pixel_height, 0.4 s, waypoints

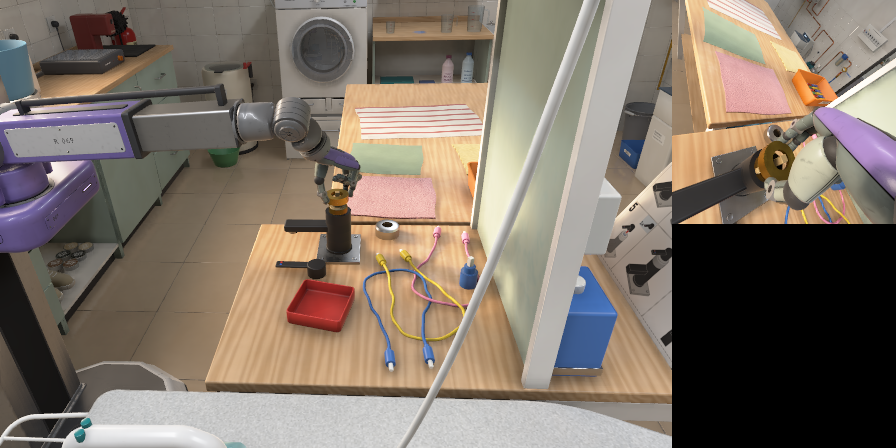R -11 520 1010, 0 100 0, 80 0 60, 45, tips 15 17 122, 24 77 123, 6 76 123, -8 29 64, -17 31 57. Base. Camera 670, -1 51 86, 100 3 0

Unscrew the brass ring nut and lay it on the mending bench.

R335179184500499500485t501514497i499492499m500491498r500500498l501500501 B500500500
